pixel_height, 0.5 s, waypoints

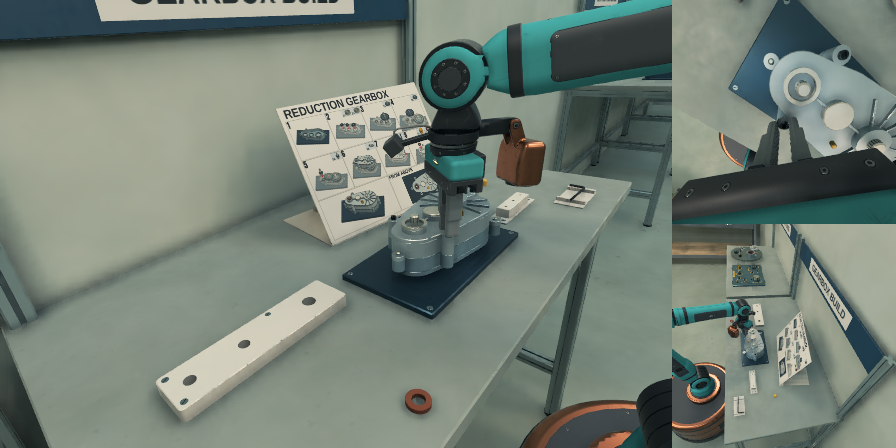R 156 278 558, 0 100 1, -12 -1 99, 15. Camera 382, -4 42 91, 100 8 0

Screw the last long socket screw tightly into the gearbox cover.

R447225102499375500500
